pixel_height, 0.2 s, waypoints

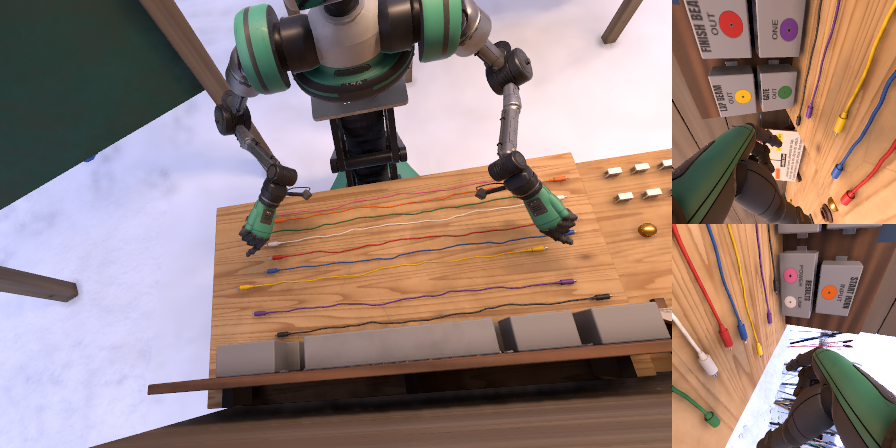R -422 909 333, -79 61 -6, 8 0 -100, 66, tips 15 -8 124, 16 101 125, 6 43 75, -10 40 66, -21 39 60. L 410 910 320, 77 63 5, -7 1 100, 66, tips 15 8 124, 16 -101 125, 6 -43 75, -10 -40 67, -21 -39 59. Base. Camera 1021, -17 92 36, 98 18 0

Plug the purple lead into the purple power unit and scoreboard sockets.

R248240113500500500481t500513501i500486500m500500500r500500500l500500500 L563225111500500500481t500487501i500514500m500500500r500500500l500500500 B500500500
